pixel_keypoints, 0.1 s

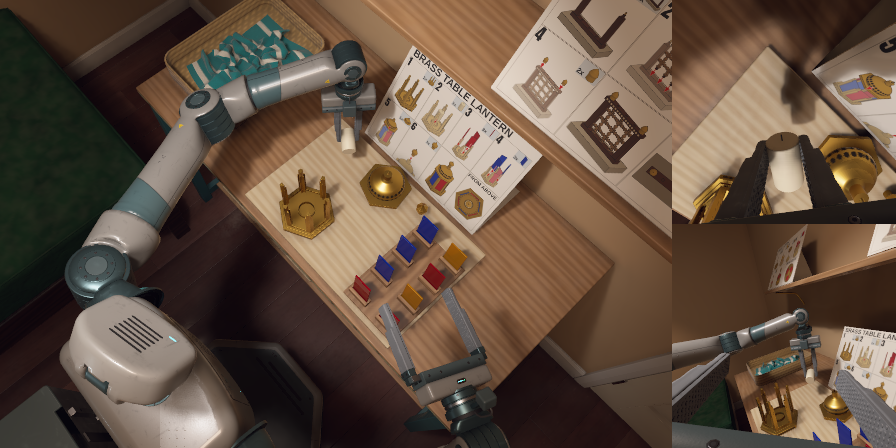R 148 144 985, -34 -85 41, 88 -14 45, 128. L 31 -234 1437, 1 49 87, 100 -7 3, 36. Base. Camera 2166, 0 -37 -93

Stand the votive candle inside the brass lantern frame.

R609712500 L508326489516369492498366494 B500500500
